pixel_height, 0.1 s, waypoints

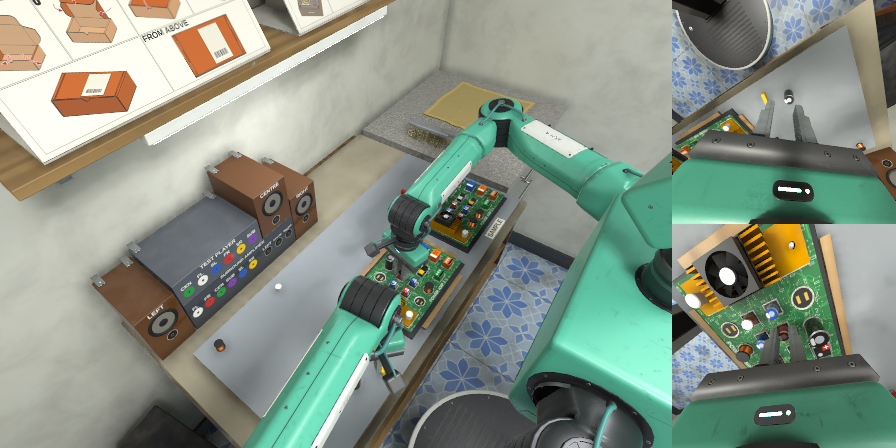R 131 810 586, 0 100 0, -60 0 80, 14. L 27 699 297, 0 100 0, -98 0 -18, 29. Base. Camera 867, -3 73 68, 100 4 0

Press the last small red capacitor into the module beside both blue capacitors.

R400275040500502500486 L366366168 B500500500
